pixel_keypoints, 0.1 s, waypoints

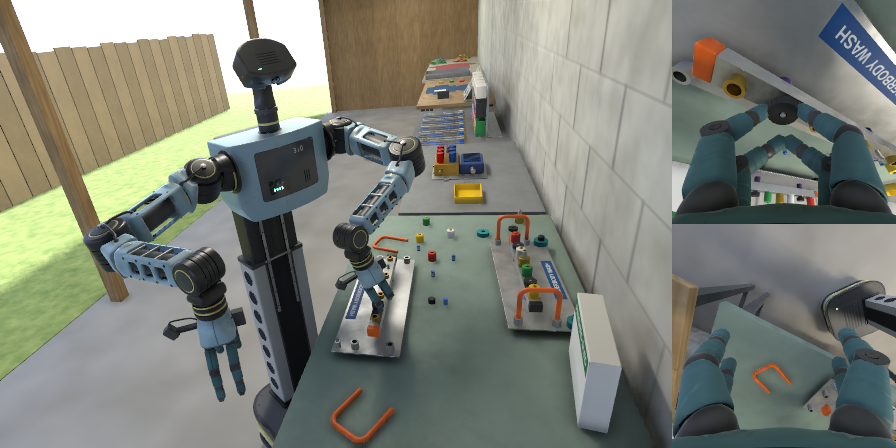R -209 279 826, 13 90 43, -26 -39 89, 112, tips 18 -65 131, 19 65 131, -19 65 131, -19 -65 131. L 125 203 1134, 41 78 48, -31 -38 87, 24, tips 19 19 131, 19 -21 131, -19 -4 127, -19 7 127. Base. Camera 1607, -12 -90 -43

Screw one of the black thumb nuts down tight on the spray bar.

R378639500395748499392679499t500501500i500499500m500500500r500500500 L529563499541604502549619496t500503500i500497500m500497500r500503500 B500500500
